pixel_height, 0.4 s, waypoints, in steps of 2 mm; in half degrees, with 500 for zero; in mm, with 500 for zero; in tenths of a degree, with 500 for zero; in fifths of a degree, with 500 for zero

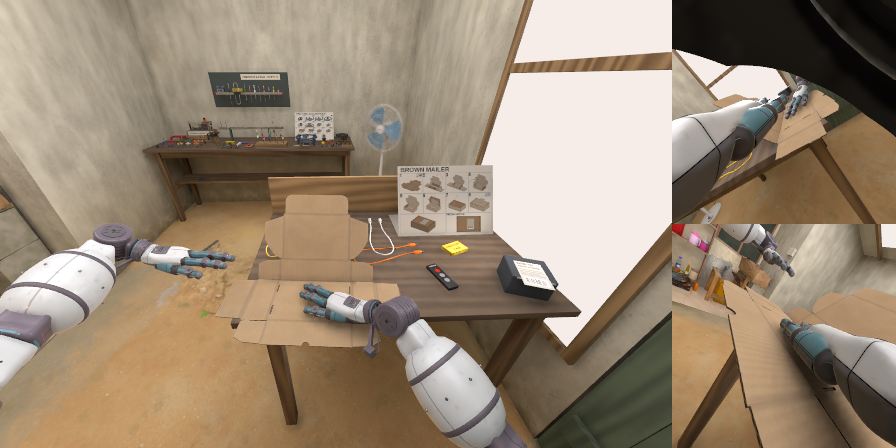R -15 652 485, -29 92 25, -74 -38 56, 34, tips 73 128 92, 37 176 121, 5 188 127. L -420 543 544, 44 90 4, -89 44 -6, 35, tips 73 -128 92, 38 -177 119, 6 -190 125. Base. Head 0 31. Camera 1414, 0 52 85, 100 0 0

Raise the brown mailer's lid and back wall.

R330316383498494500487t499500500i499492508m497482516 L188307432500494495499t499500500m500500500 B500500500
